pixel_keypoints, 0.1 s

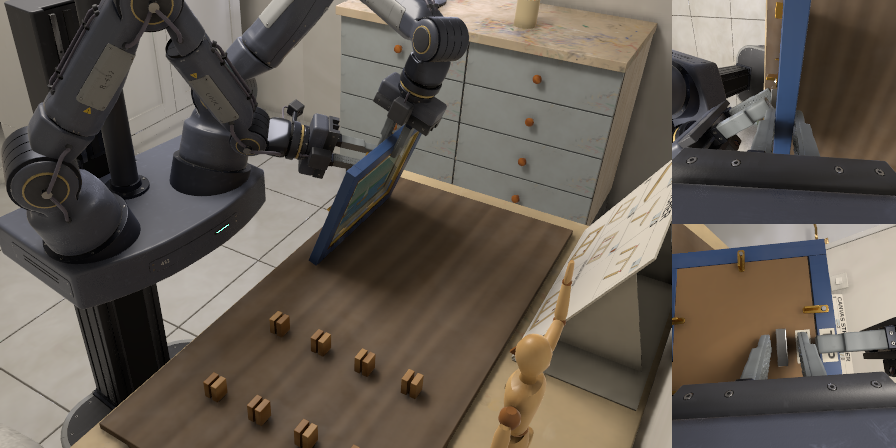R 61 -123 1268, 96 19 23, 30 -67 -68, 30. L 97 -140 1228, -30 67 68, 79 57 -22, 18. Base. Camera 794, 1 -83 -56

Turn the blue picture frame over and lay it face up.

R460377497519412497527383497 L578302500557387502548378498 B500500500
